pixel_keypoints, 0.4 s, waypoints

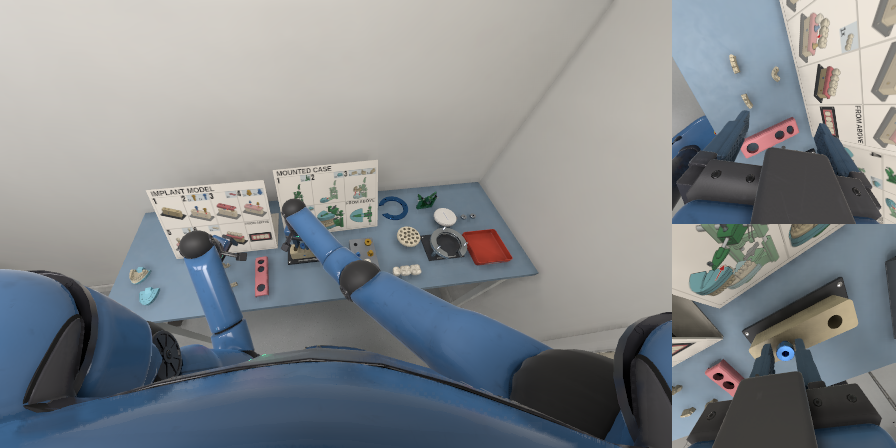R -132 82 887, 0 56 83, 98 16 -10, 31. L -381 115 775, -15 27 95, 35 -89 31, 94. Base. Camera 1717, 0 -56 -83

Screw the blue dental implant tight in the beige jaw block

R462505500461535486471524514 L377540500
